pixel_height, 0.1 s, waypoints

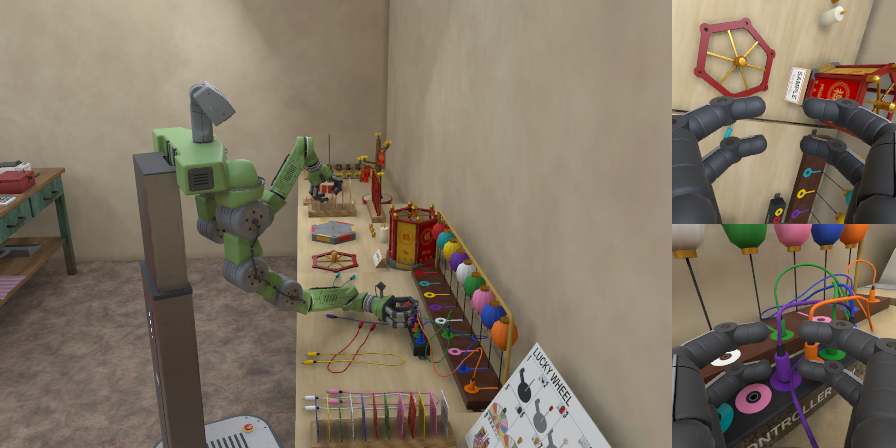R 253 946 1721, 85 -3 -53, -53 6 -85, 21, tips 18 -19 130, 18 19 130, -18 19 131, -18 -19 131. L -25 721 2292, 38 86 35, 84 -48 26, 28, tips 18 22 131, 18 -22 131, -18 -22 131, -18 22 131. Base. Camera 1019, 0 34 94, 100 0 0

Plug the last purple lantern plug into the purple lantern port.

R407311075500500500499t500500500i500499500m500500500r500500500 L329195298500500500501t500500500i500500500m500500500r500500500 B500499500
